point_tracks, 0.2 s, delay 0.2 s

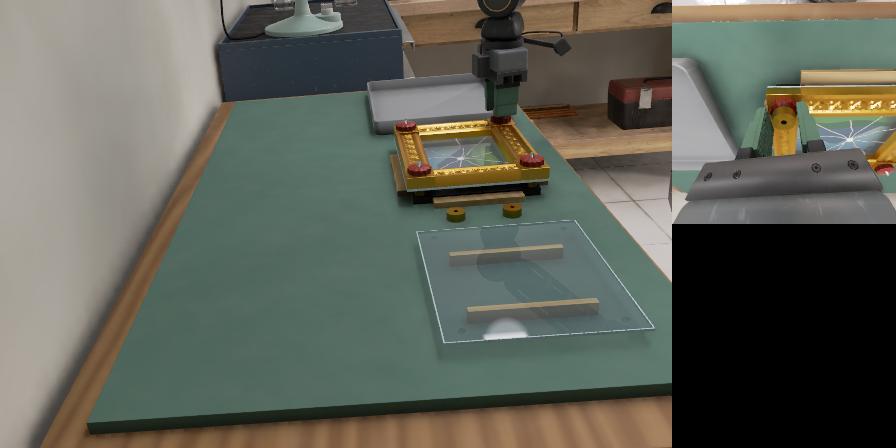R 286 -205 1242, 8 90 42, 17 40 -90, 31. Base. Camera 448, -8 -90 -42
0: (501.2, 34.5, 1.191)
1: (494.4, 100.9, 1.265)
2: (505.7, 108.5, 1.219)
base: (0.000, 0.000, 0.000)

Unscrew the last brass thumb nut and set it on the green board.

0: (501.5, 34.7, 1.192)
1: (508.3, 101.3, 1.258)
2: (491.6, 108.5, 1.226)
